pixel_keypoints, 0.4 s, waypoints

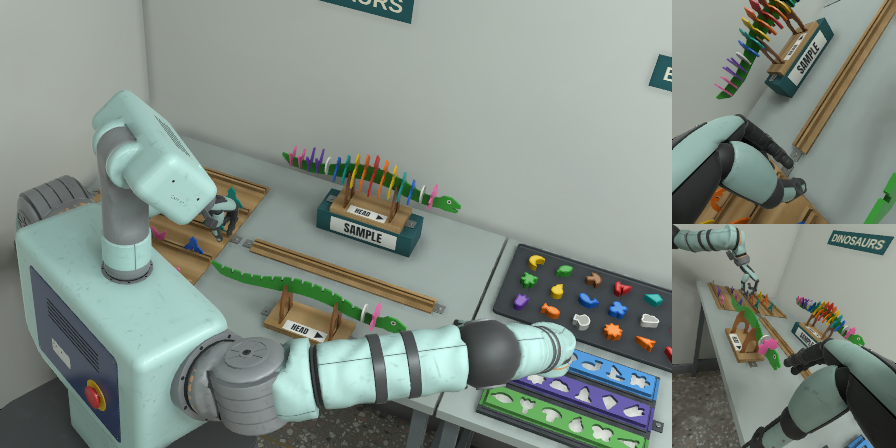R 208 236 1571, -51 64 58, -28 -76 59, 81, tips 13 -10 103, 18 89 104, 3 90 105. L -233 20 1878, -6 77 64, -63 47 -62, 7, tips 13 -26 104, 13 -53 105, 6 -37 62. Base. Camera 1354, 7 -76 -65

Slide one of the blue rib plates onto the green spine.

R659640500t500500500i500500500 L354439528353511526360498529t500501500i500500500m500500500 B500500500
